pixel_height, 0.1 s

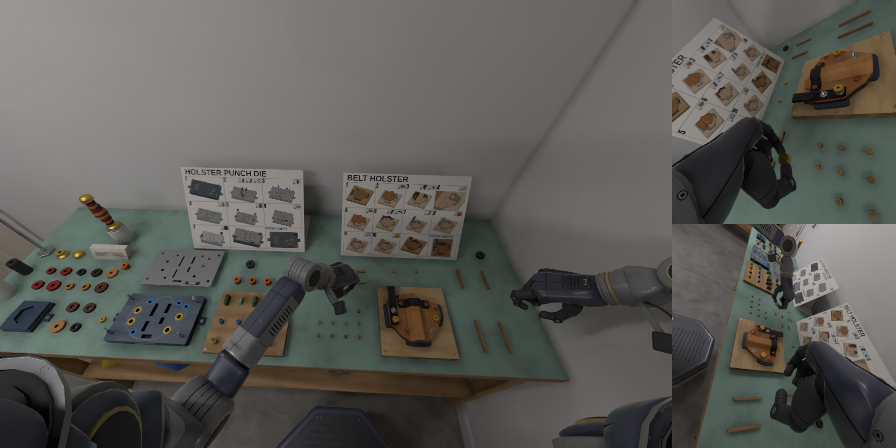R 428 539 225, 0 100 0, -87 0 49, 11, tips 18 29 106, 18 65 108, 7 44 74, -10 40 66, -22 39 60. L 24 701 349, -1 100 0, -80 -1 -60, 5, tips 18 -32 107, 18 -59 108, 6 -45 63, -10 -42 56, -22 -42 51. Base. Head 3 48. Camera 770, 0 74 67, 100 0 0

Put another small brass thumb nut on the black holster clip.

R530311231500500500501t500500500i500499500m500500500r500500500l500500500 L361296069500513499495t500495497i501507497m500500500r500500500l500500500 B500500500 E501500
